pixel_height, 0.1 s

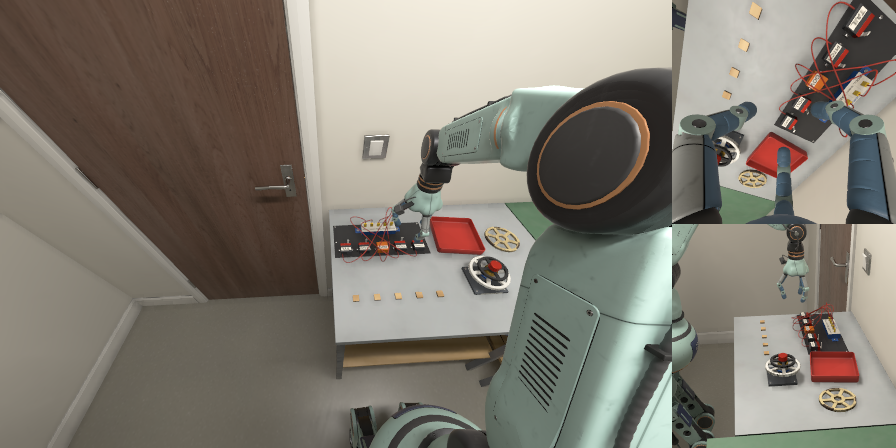R 227 493 440, 0 100 0, -5 0 100, 70, tips 0 -43 146, 37 21 146, -37 21 146. Base. Camera 688, 0 74 68, 100 0 0

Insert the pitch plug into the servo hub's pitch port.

done
